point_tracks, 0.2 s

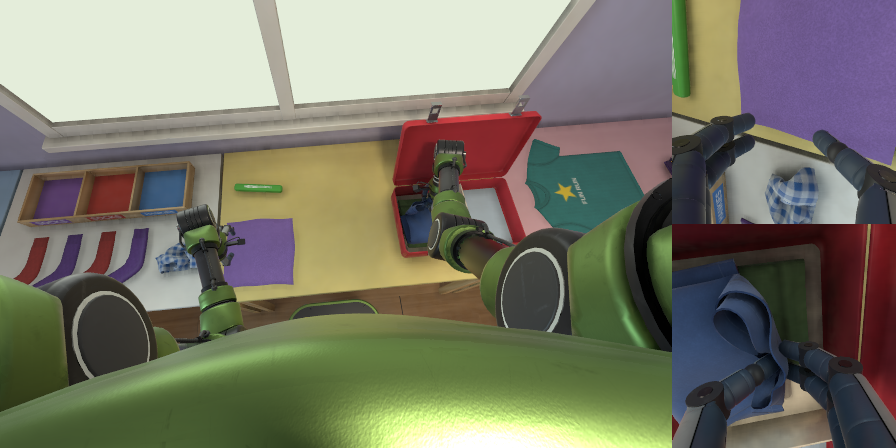R 335 -84 1028, -1 26 97, -6 -96 26, 0, tips 0 -11 142, 12 4 146, -12 3 146. L -353 68 936, -3 2 100, 9 100 -2, 54, tips 0 36 145, 12 -35 146, -12 -35 147. Base. Head -6 69. Camera 1001, 0 -36 -93
0: (438.4, 187.5, 0.912)
1: (426.9, 202.6, 1.026)
2: (426.2, 197.4, 1.031)
3: (0.000, -0.011, 0.142)
4: (0.012, 0.004, 0.146)
5: (-0.012, 0.003, 0.146)
10: (214.7, 245.6, 0.816)
11: (229.8, 254.5, 0.936)
12: (228.0, 232.3, 0.937)
13: (0.000, 0.036, 0.145)
14: (0.012, -0.035, 0.146)
15: (-0.012, -0.035, 0.147)
base: (0.000, 0.000, 0.000)
head: (-0.098, 1.201)

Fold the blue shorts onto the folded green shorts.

0: (437.4, 188.3, 0.920)
1: (426.2, 203.3, 1.033)
2: (425.7, 198.1, 1.039)
3: (0.000, 0.005, 0.134)
4: (0.012, -0.012, 0.137)
5: (-0.012, -0.011, 0.137)
10: (214.6, 245.5, 0.816)
11: (229.8, 254.5, 0.936)
12: (227.9, 232.2, 0.937)
head: (-0.096, 1.200)
